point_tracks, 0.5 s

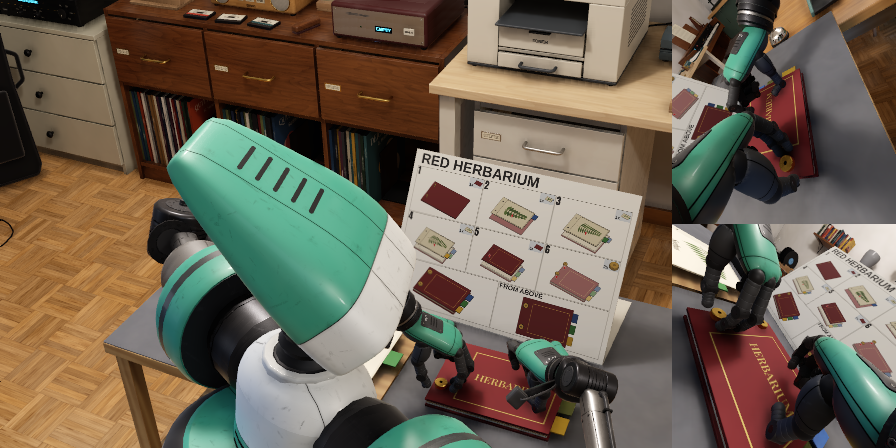R 312 270 1537, -4 60 80, -30 -77 56, 30, tips 16 16 107, 16 78 108, 6 44 74, -10 40 66, -21 39 60. L 176 266 1544, 6 83 56, -99 -1 13, 30, tips 14 -24 125, 23 -69 126, 6 -70 126, -10 -41 61, -22 -39 54. Base. Camera 1131, -7 -83 -56
0: (536.8, 348.9, 1.441)
1: (527.6, 397.1, 1.523)
2: (515.3, 371.2, 1.551)
3: (0.016, 0.016, 0.107)
4: (0.016, 0.078, 0.108)
5: (0.006, 0.044, 0.074)
6: (-0.010, 0.040, 0.066)
7: (-0.021, 0.039, 0.060)
10: (439.5, 326.4, 1.476)
11: (424.5, 380.3, 1.547)
12: (454.4, 381.3, 1.540)
13: (0.014, -0.024, 0.125)
14: (0.023, -0.069, 0.126)
15: (0.006, -0.070, 0.126)
16: (-0.010, -0.041, 0.061)
17: (-0.022, -0.039, 0.054)
base: (0.000, 0.000, 0.000)

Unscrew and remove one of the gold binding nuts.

0: (537.0, 352.1, 1.443)
1: (527.4, 399.7, 1.526)
2: (515.2, 373.6, 1.553)
3: (0.016, 0.015, 0.107)
5: (0.006, 0.044, 0.075)
7: (-0.021, 0.039, 0.059)
10: (440.1, 325.3, 1.479)
11: (431.6, 371.2, 1.564)
12: (449.4, 388.5, 1.527)
16: (-0.010, -0.041, 0.065)
17: (-0.022, -0.039, 0.059)
